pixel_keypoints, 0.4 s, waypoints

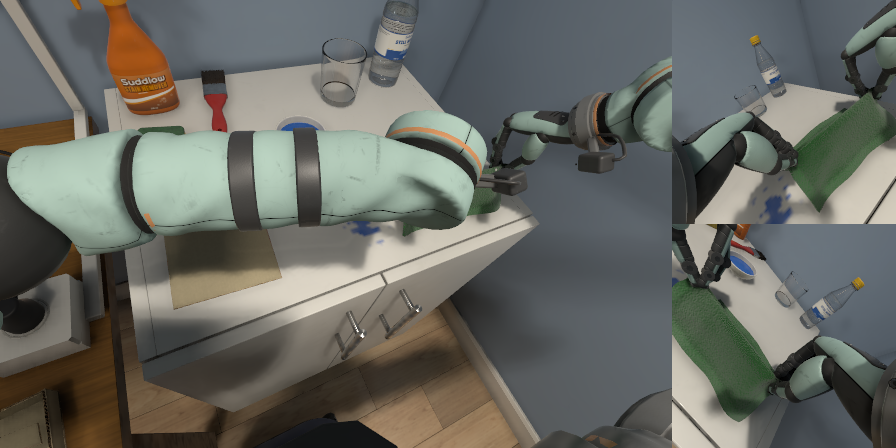R 250 -90 486, -14 54 83, -50 -76 41, 1, tips 13 29 105, 18 42 105, 5 43 106. L 102 -54 437, 23 41 88, 17 88 -45, 0, tips 13 -34 104, 18 -38 104, 3 -46 105. Camera 389, 14 -54 -83

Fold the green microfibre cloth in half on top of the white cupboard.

R759280375697412392687401392t503524490i498486493m499492495 L597326353598448380593429385t503479490i498511494m501508496
